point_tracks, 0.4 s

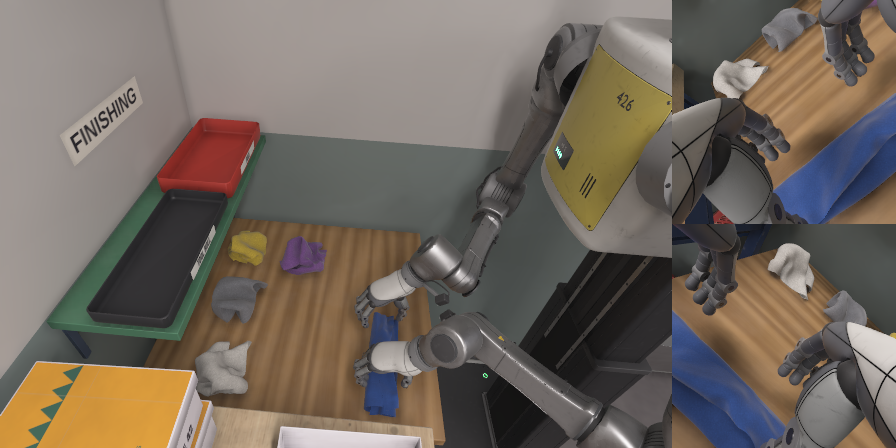R 117 238 958, 1 74 67, -100 6 -5, 69, tips 12 8 134, 25 94 135, 7 93 135, -11 94 131. L 110 336 848, 1 76 65, 97 15 -19, 70, tips 12 -8 134, 25 -94 136, 7 -94 136, -11 -94 131. Base. Camera 885, 4 -75 -66
0: (385.5, 288.1, 0.877)
1: (399.6, 317.1, 0.960)
2: (364.0, 319.6, 0.956)
3: (0.012, 0.008, 0.134)
4: (0.025, 0.094, 0.135)
5: (0.007, 0.093, 0.135)
6: (-0.011, 0.094, 0.131)
10: (389.1, 345.3, 0.770)
11: (405.0, 379.7, 0.840)
12: (364.7, 370.3, 0.857)
13: (0.012, -0.008, 0.134)
14: (0.025, -0.094, 0.136)
15: (0.007, -0.094, 0.136)
16: (-0.011, -0.094, 0.131)
base: (0.000, 0.000, 0.000)

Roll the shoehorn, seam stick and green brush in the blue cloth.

0: (383.1, 296.8, 0.881)
1: (400.6, 323.9, 0.962)
2: (365.3, 328.3, 0.961)
3: (0.011, 0.008, 0.134)
10: (388.6, 346.5, 0.788)
11: (408.2, 380.3, 0.854)
12: (368.5, 372.5, 0.875)
13: (0.012, -0.009, 0.134)
14: (0.025, -0.093, 0.135)
15: (0.006, -0.093, 0.136)
